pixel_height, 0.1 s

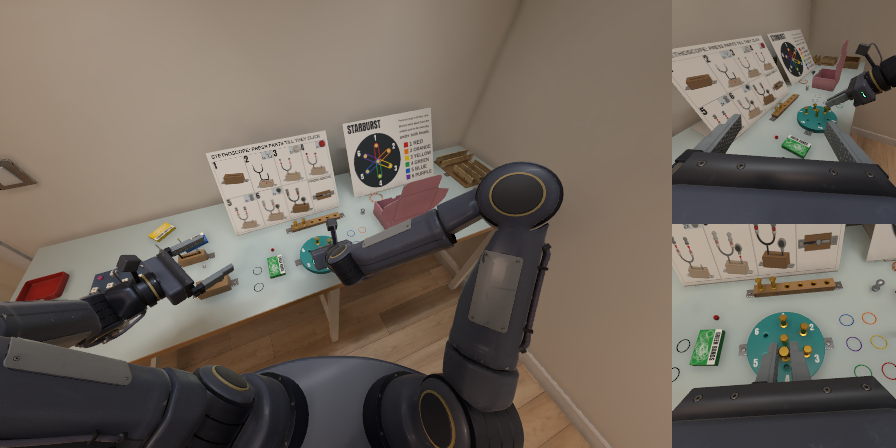R -35 584 413, -27 68 68, 93 0 38, 14. L -302 470 315, 59 24 78, 77 12 -62, 110. Base. Camera 673, 0 75 66, 100 0 0

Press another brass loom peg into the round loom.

R325253069500500500486 L212253204500500500500 B500500500
